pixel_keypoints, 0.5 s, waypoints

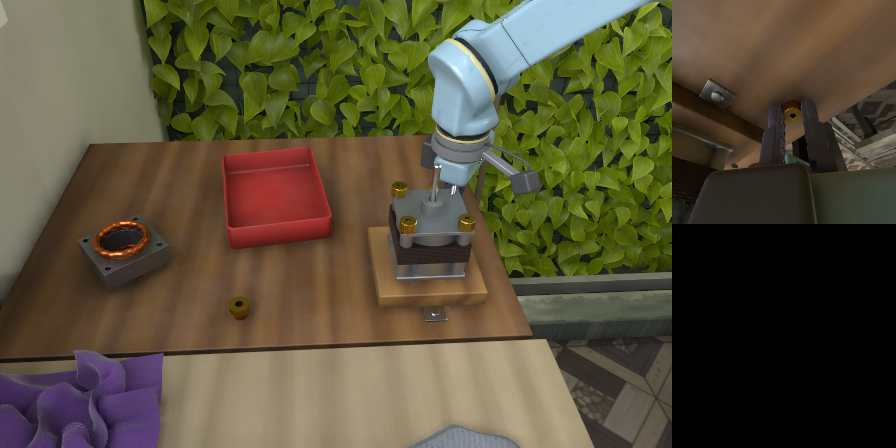R 150 -22 735, 0 78 63, 52 -54 66, 16. Camera 463, 1 -77 -63

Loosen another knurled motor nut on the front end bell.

R625345485605483479619453493
